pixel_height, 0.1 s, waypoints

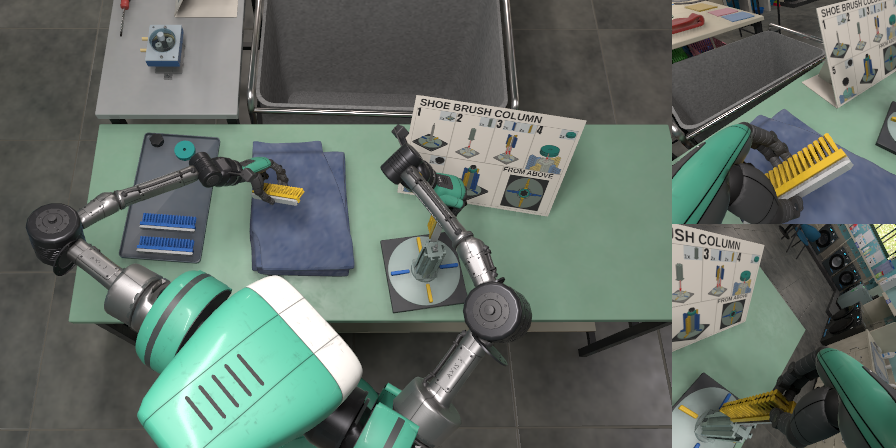R 241 1196 500, 4 98 -20, 99 -1 14, 10, tips 15 33 123, 23 58 125, 6 58 125, -10 43 56, -22 42 51. L -135 1350 608, 41 85 -32, -45 -11 -88, 38, tips 15 -20 124, 24 -73 125, 6 -73 125, -10 -43 56, -22 -42 51. Base. Camera 1531, 1 93 36, 100 -1 0

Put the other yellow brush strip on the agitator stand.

R441208335500500500490t502522491i499489496m499488494r500499500l500500500 L307192208495509482485t503472492i498515497m500512496r500500500l501502502 B500500500
